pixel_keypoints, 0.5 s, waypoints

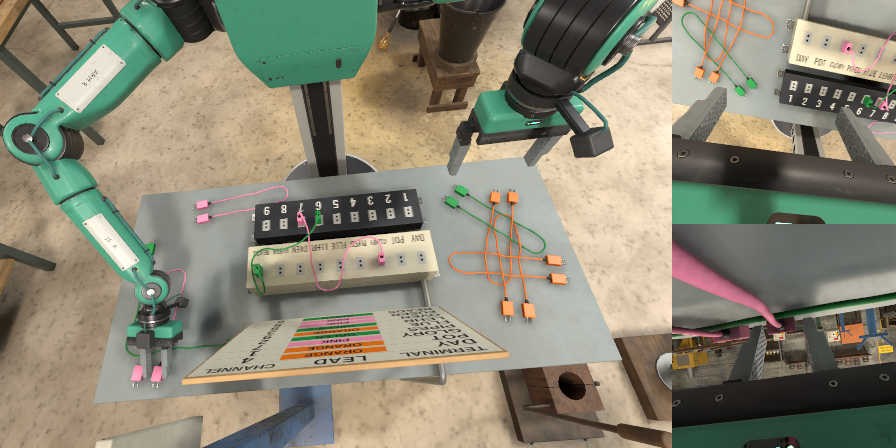R -434 357 752, 0 100 7, 100 1 -7, 38. L 241 -96 477, 7 44 90, -99 11 2, 110. Camera 818, -7 -44 -90

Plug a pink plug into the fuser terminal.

R320647502318719500326719503 L693313500
